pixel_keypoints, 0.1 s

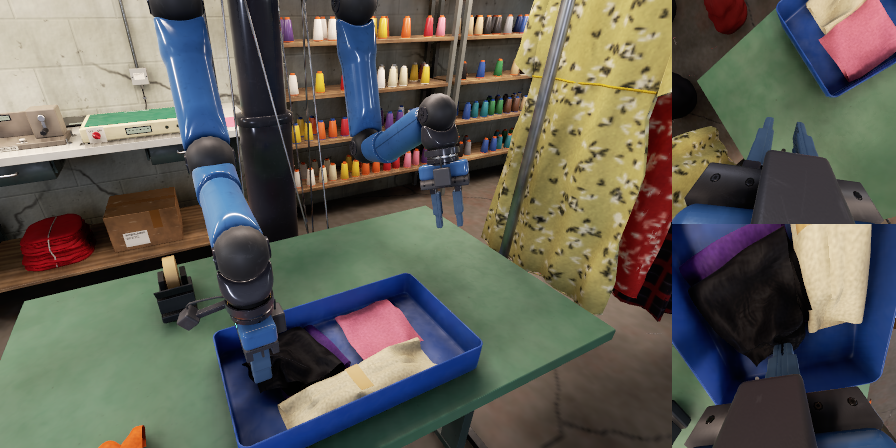R -121 240 604, 3 90 44, 42 39 -82, 2. L 241 -7 785, 16 97 16, -91 9 40, 30. Base. Camera 548, -1 -87 -49

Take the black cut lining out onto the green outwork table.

R419608499427691497431707490 L605409500 B500500500
